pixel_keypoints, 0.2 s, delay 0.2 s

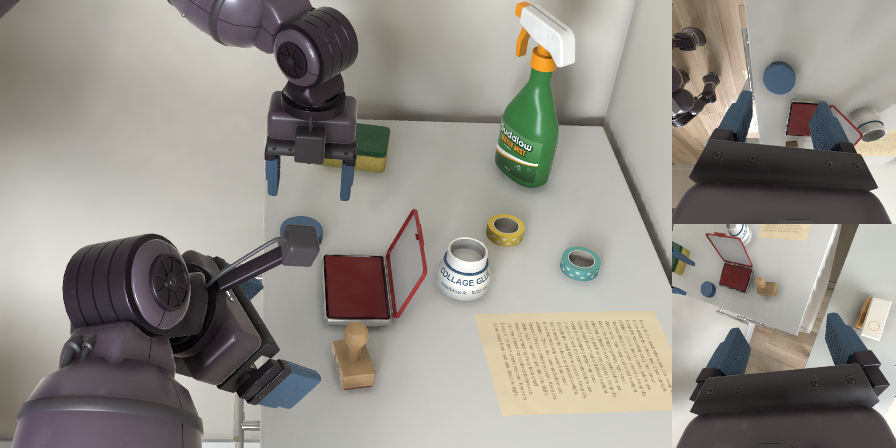R -58 96 885, 51 29 81, 49 68 -55, 94. L -30 -50 1221, -5 78 63, 100 7 -1, 71. Camera 816, 6 -78 -63

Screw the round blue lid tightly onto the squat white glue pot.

R341622501401599501463750501 L470311506506441510427443501
